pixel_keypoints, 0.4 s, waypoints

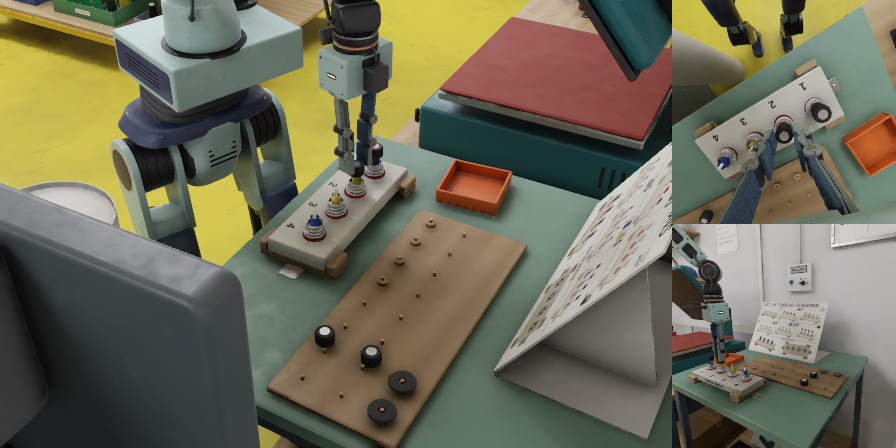R 30 -105 1234, 1 80 61, 72 -43 55, 25. Base. Camera 771, -1 -79 -61

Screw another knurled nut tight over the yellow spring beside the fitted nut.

R519292499504407496533385502 B501500500
